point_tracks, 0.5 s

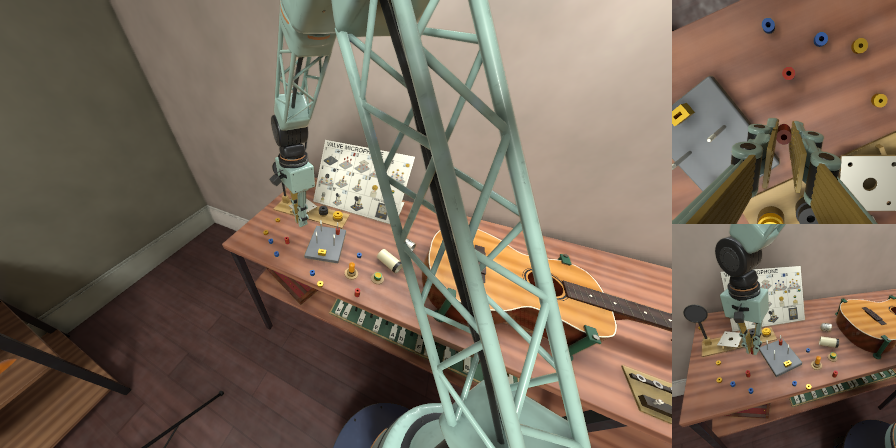R -135 -20 865, -1 74 68, -56 -57 61, 15. Base. Head -5 42. Camera 653, 0 -74 -67
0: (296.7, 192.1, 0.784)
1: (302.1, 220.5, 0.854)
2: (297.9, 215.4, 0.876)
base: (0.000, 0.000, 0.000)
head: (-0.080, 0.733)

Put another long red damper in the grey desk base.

0: (317.3, 183.8, 0.767)
1: (320.4, 212.5, 0.842)
2: (317.6, 209.7, 0.854)
